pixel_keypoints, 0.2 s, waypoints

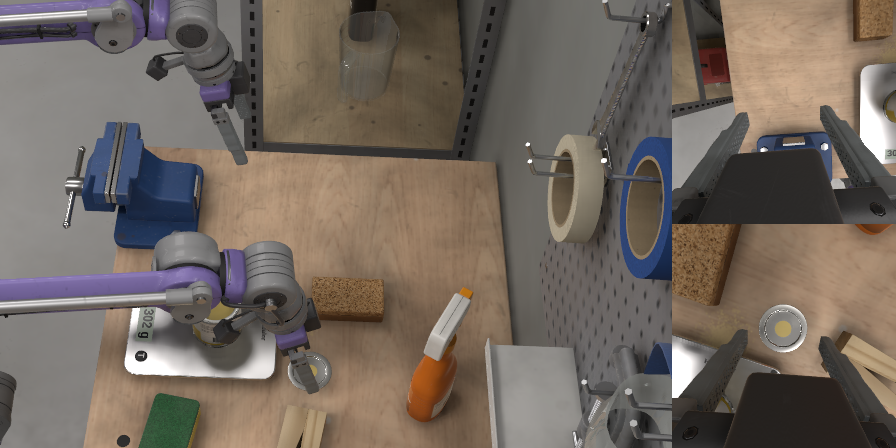R -45 193 1530, 17 53 83, 24 79 -56, 80. L -141 -135 1599, 21 58 79, -1 81 -59, 80. Camera 1396, 5 -59 -81

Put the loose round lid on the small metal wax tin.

R452642501461655501476745500 L382282500404402500408327500
